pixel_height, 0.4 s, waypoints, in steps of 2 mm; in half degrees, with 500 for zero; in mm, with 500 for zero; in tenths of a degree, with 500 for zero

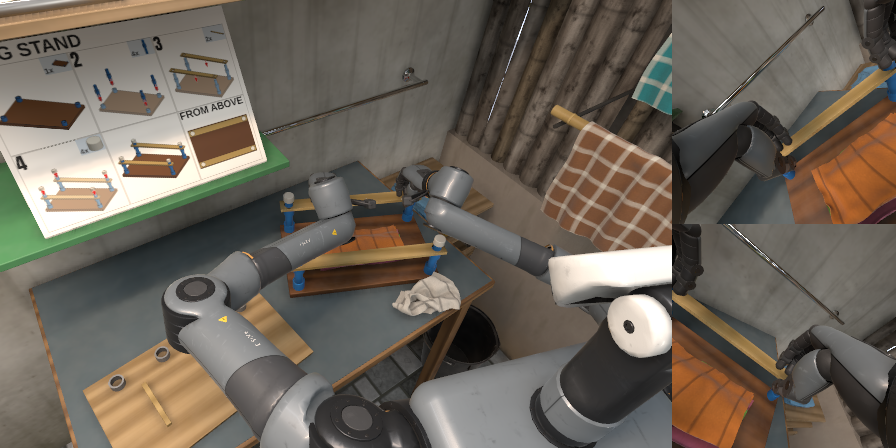R 224 743 840, -7 97 24, -24 -25 94, 16, tips 17 31 124, 25 63 125, 6 63 124, -14 63 121. L 25 745 800, -3 97 24, 12 25 -96, 16, tips 17 -30 123, 25 -63 125, 6 -63 125, -14 -64 121. Base. Camera 1730, 5 71 70, 100 -7 0

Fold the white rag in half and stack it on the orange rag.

R405194498500500500499t501500500i500500500m500499500r500500500 L326202496499501500499t500500500i500500500m500500500r500500500 B500500500
